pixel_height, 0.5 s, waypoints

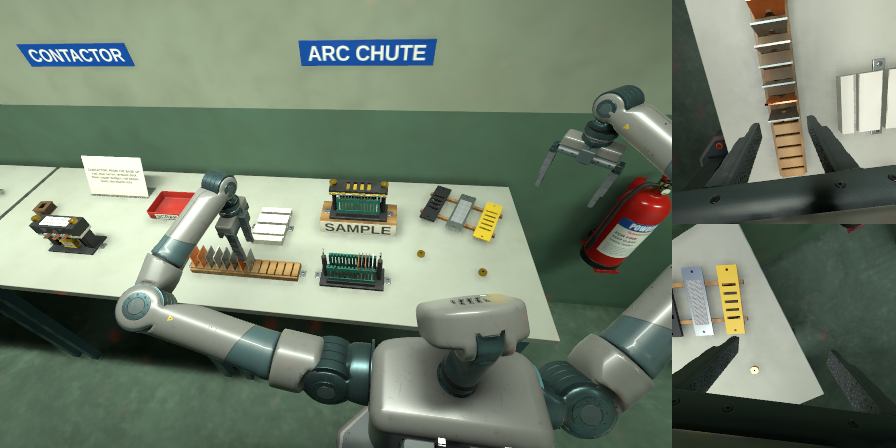R 611 646 696, 0 100 0, 73 0 -68, 128. L -333 799 658, 1 100 0, 13 0 99, 66. Base. Camera 923, -4 73 68, 100 6 0

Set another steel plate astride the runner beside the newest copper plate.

R564190278 L245253088500500502500 B500500500
